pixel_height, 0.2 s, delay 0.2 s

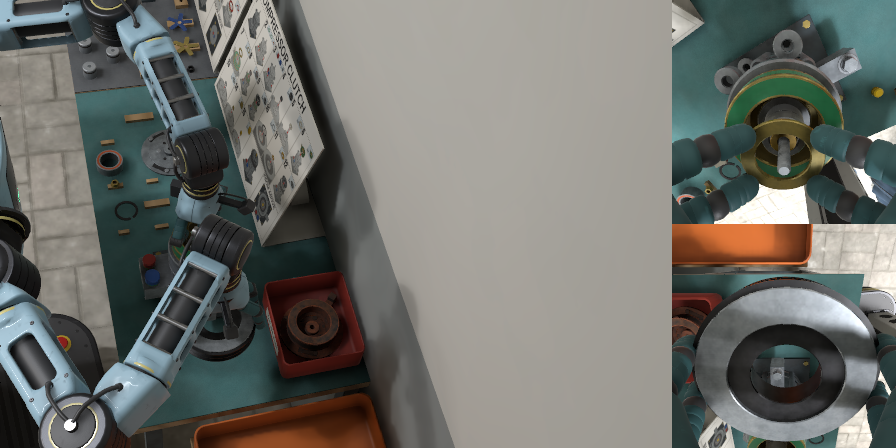R -10 1311 686, 0 100 0, -96 0 -27, 112, tips 18 -63 131, 19 67 130, -19 67 130, -19 -64 131. L -53 1373 887, -1 100 0, -25 0 -97, 30, tips 19 22 109, 19 -24 109, -19 -24 109, -19 22 109. Base. Camera 1553, 11 82 55, 99 -13 0

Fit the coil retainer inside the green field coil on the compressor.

R216319245500500500487t499538503i501444501m501440500r501555500 L197234166500500499485t500495497i500508496m500508496r500491496 B500500500
